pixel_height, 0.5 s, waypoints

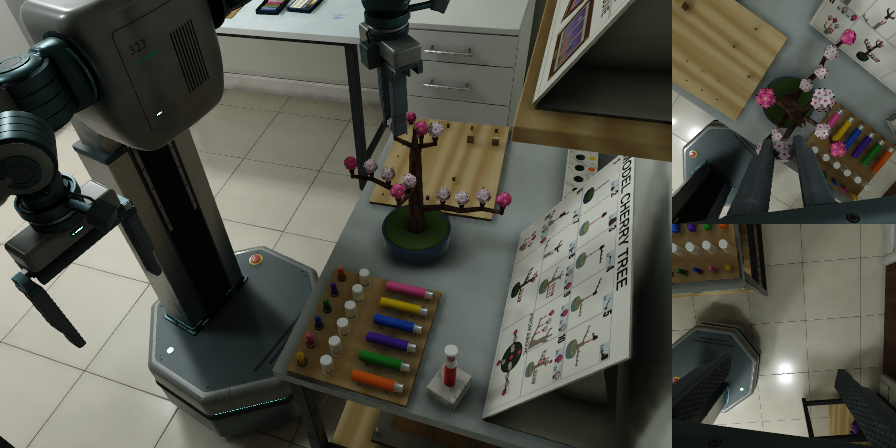R -373 581 464, 0 100 0, -56 0 -83, 128. L 40 570 805, 2 100 -3, 40 -4 -92, 25. Camera 868, -8 71 70, 99 11 0

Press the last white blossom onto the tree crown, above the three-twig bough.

R115299288500500500500 L393127287499500498476
